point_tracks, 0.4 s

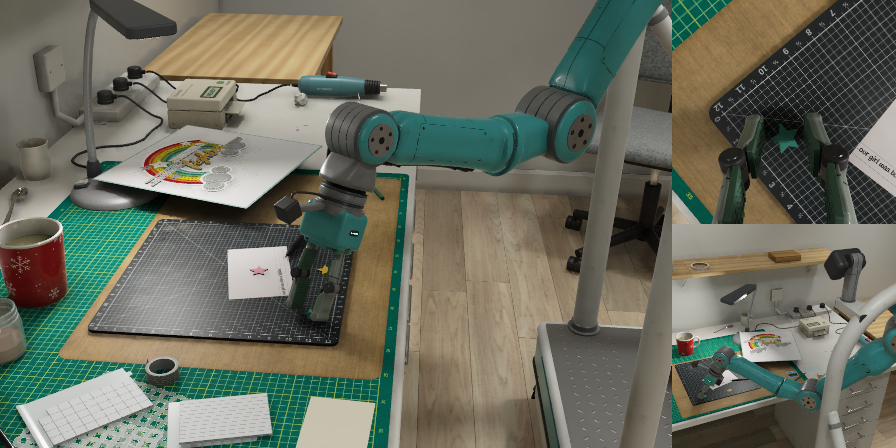R -36 105 1076, -29 95 12, -73 -30 61, 33. Camera 1344, 0 -90 -45
0: (334.8, 216.3, 1.062)
1: (322.6, 309.9, 1.060)
2: (294.0, 295.4, 1.092)

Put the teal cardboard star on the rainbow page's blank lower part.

0: (335.6, 219.3, 1.064)
1: (323.4, 312.6, 1.062)
2: (294.8, 298.1, 1.094)
